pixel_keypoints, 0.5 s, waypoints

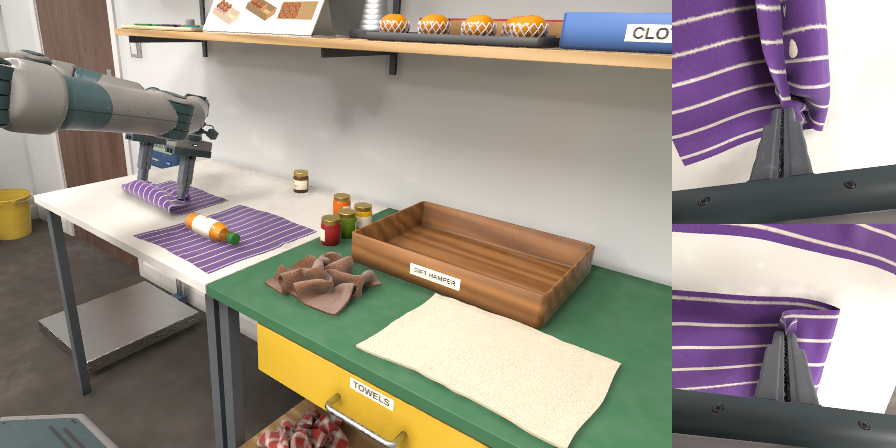R -460 -90 1547, -19 97 16, -63 1 -78, 2. L -634 -151 1690, -19 97 16, -63 0 -78, 1. Base. Camera 529, 3 -93 -36

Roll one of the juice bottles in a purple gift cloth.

R355394502355453508342452495 L313375502301429496315429508 B500500500
